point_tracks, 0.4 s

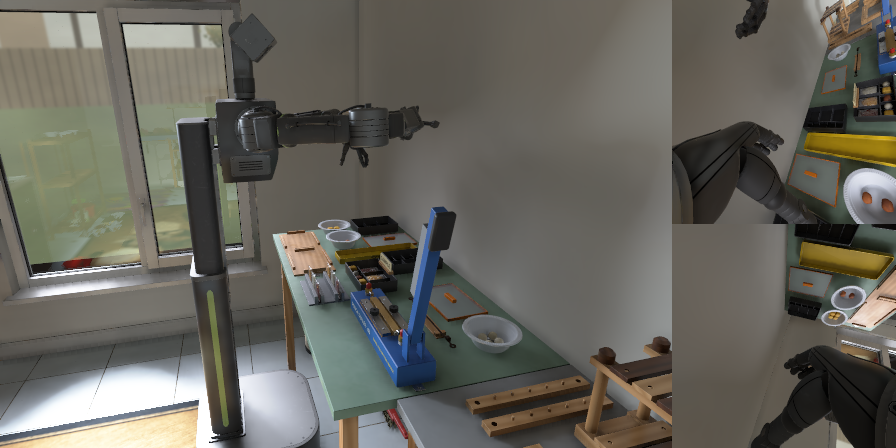R 258 -348 1447, 28 -66 70, -21 67 71, 81, tips 13 -10 103, 18 89 104, 3 90 105, -11 90 102, -24 88 86. L 67 -238 1699, 2 95 32, -90 -12 42, 81, tips 13 10 103, 18 -89 104, 3 -90 105, -11 -90 102, -24 -88 86. Base. Camera 652, -2 -95 -32
0: (405.1, 138.7, 1.363)
1: (416.0, 107.5, 1.411)
2: (406.1, 132.5, 1.483)
3: (0.013, -0.010, 0.103)
4: (0.018, 0.089, 0.104)
5: (0.003, 0.090, 0.105)
6: (-0.011, 0.090, 0.102)
7: (-0.024, 0.088, 0.086)
10: (351.6, 132.6, 1.661)
11: (340.4, 162.4, 1.720)
12: (363.6, 164.0, 1.678)
13: (0.013, 0.010, 0.103)
14: (0.018, -0.089, 0.104)
15: (0.003, -0.090, 0.105)
16: (-0.011, -0.090, 0.102)
17: (-0.024, -0.088, 0.086)
base: (0.000, 0.000, 0.000)

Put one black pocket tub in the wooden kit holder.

0: (416.7, 158.1, 1.385)
1: (447.6, 183.2, 1.391)
2: (440.1, 167.4, 1.470)
10: (351.6, 132.6, 1.660)
11: (340.3, 162.4, 1.719)
12: (363.5, 164.0, 1.678)
